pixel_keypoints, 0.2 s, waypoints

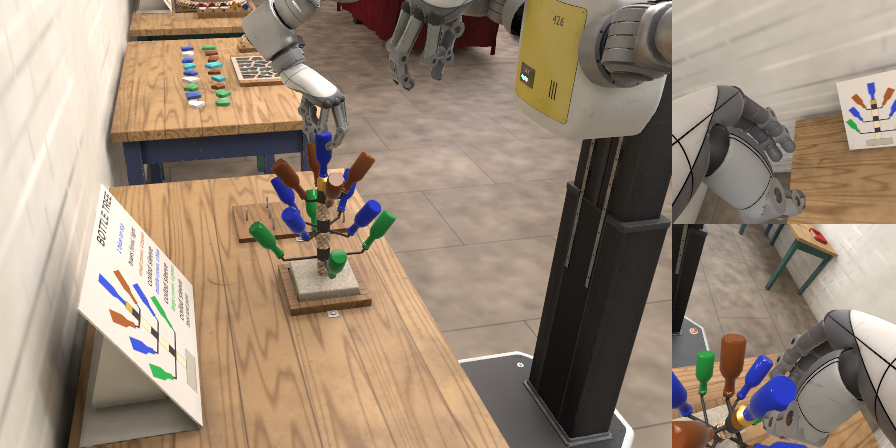R -24 -164 1268, 1 88 48, 84 25 -48, 29, tips 14 25 134, 26 71 136, 7 70 136, -11 47 60. L 109 -195 841, -12 80 59, 79 -29 54, 39, tips 14 -23 134, 26 -78 136, 7 -78 136, -11 -43 71. Base. Camera 1577, 1 -88 -48

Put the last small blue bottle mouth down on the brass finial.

R485258493475347495498354492t499495500i500505500m500505500r500499500 L603137500599266500566277500t500500500r500499500 B500500500
